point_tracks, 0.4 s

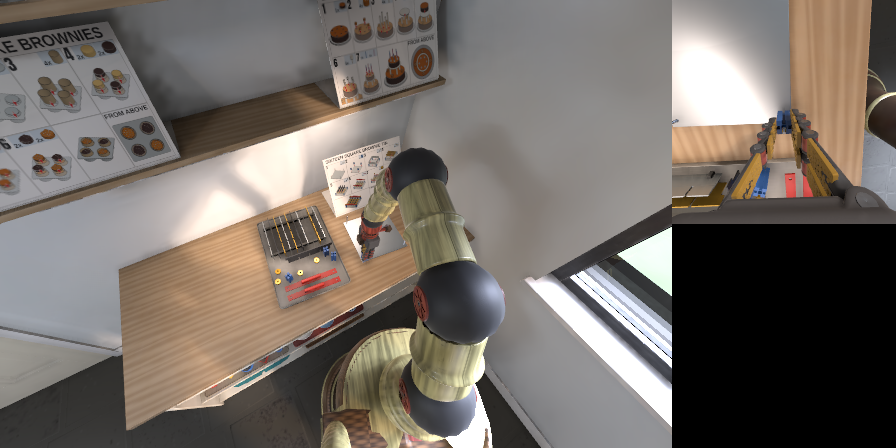R 130 131 1109, 0 56 83, 36 77 -53, 21. Base. Camera 1866, 0 -56 -83
0: (367.2, 238.7, 1.010)
1: (362.3, 248.7, 1.120)
2: (366.3, 256.4, 1.098)
base: (0.000, 0.000, 0.000)

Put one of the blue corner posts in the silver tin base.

0: (367.2, 238.7, 1.011)
1: (361.8, 247.7, 1.123)
2: (366.9, 257.6, 1.095)
